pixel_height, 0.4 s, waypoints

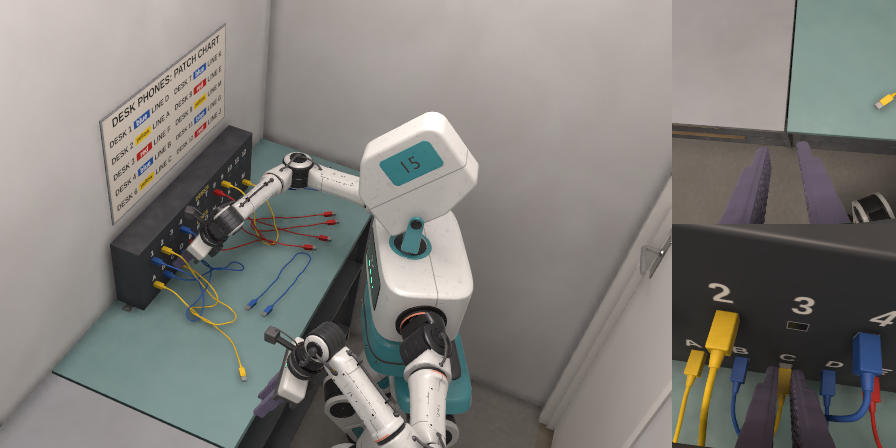R -266 1403 1375, -52 83 21, 37 0 93, 13. L -4 1258 841, -40 91 7, 16 0 99, 28. Camera 1472, 8 66 75, 99 -12 0

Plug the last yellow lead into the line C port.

R175259069500500501487 L262402214500500500500
